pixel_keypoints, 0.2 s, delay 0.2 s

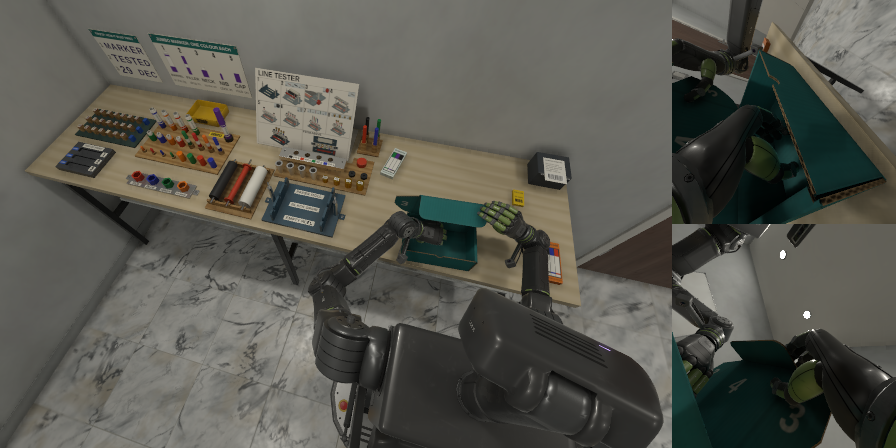R 446 -32 918, -81 -53 25, -30 2 -95, 35, tips 18 27 123, 21 79 126, 4 75 126, -13 71 122, -27 69 109. L 326 53 1070, 16 10 98, -97 -16 17, 46, tips 15 -16 125, 21 -77 125, 4 -78 126, -12 -78 122, -28 -80 109. Base. Camera 1783, -2 -49 -87

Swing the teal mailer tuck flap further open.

R686505465645476470648473478t498497501i501493499m501496499r501496499l500500500 L594520509581521507597525508t513500500i500500500m500500500r500500500l500500500 B500500500
